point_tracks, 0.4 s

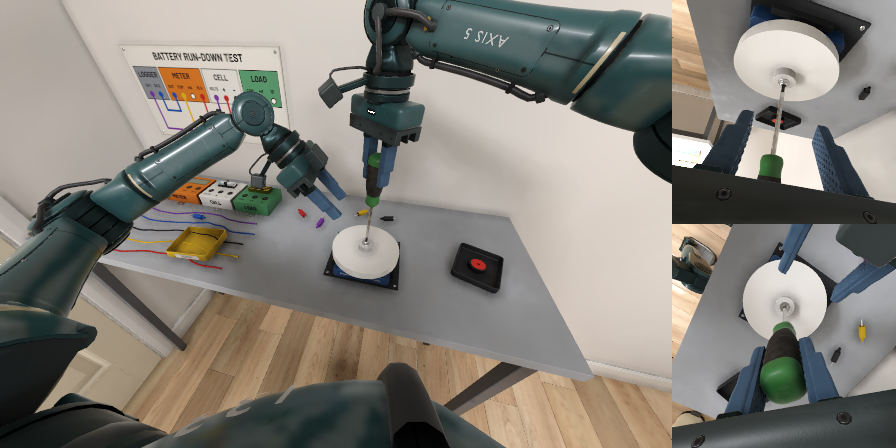R 70 -86 397, -1 77 64, -52 -55 65, 29. L 2 -42 451, 64 64 42, 17 -65 74, 56. Base. Camera 1243, 0 -76 -65
0: (384.7, 98.3, 0.320)
1: (383.9, 180.2, 0.381)
2: (366.3, 168.9, 0.413)
10: (292.7, 156.4, 0.401)
11: (338.7, 191.7, 0.479)
12: (332.5, 213.6, 0.423)
base: (0.000, 0.000, 0.000)

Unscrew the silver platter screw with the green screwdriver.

0: (382.2, 99.4, 0.324)
1: (379.0, 174.6, 0.401)
2: (367.8, 174.5, 0.401)
10: (292.9, 156.3, 0.401)
11: (338.9, 191.7, 0.479)
12: (332.7, 213.6, 0.423)
